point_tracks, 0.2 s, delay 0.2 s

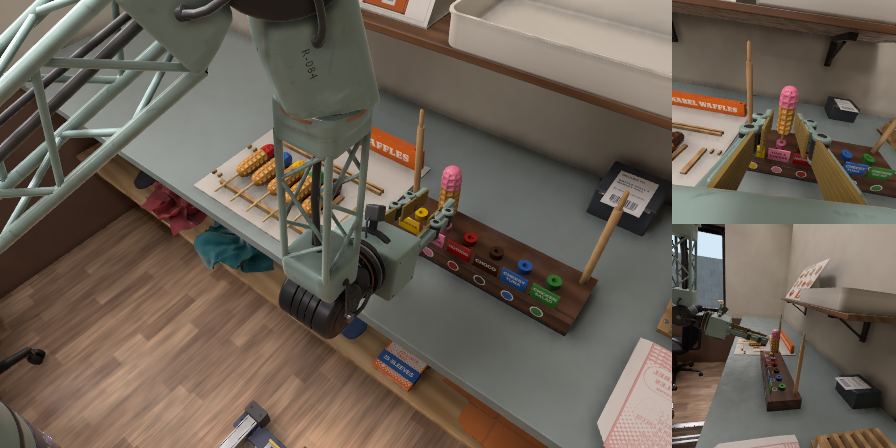R 176 -34 937, 58 -40 71, 81 40 -44, 41. Camera 1622, -7 -67 -74
0: (398.4, 231.5, 0.852)
1: (416.3, 198.2, 0.950)
2: (446.0, 211.1, 0.923)

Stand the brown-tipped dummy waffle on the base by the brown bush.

0: (374.5, 206.7, 0.856)
1: (390.8, 193.5, 0.970)
2: (419.7, 204.0, 0.941)
